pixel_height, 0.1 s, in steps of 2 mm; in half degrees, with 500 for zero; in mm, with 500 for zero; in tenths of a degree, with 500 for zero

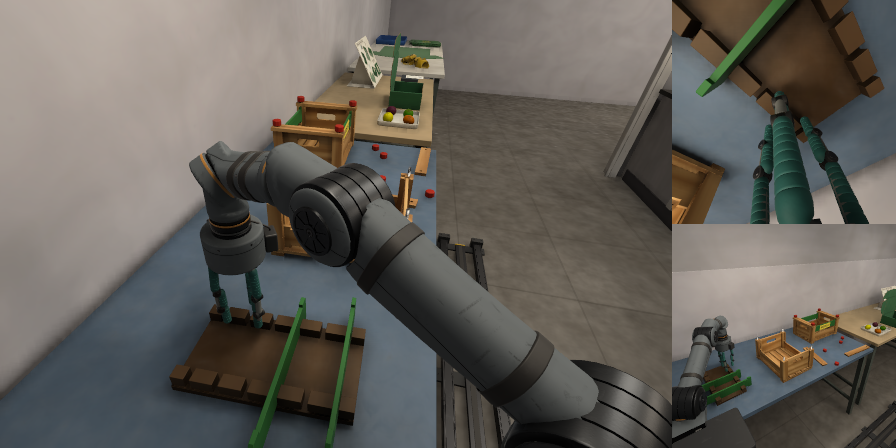R -159 534 472, 0 100 0, -17 0 -99, 56. Base. Camera 1361, 2 56 83, 100 -3 0

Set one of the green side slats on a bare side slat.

R242295435501495500484 B500500500
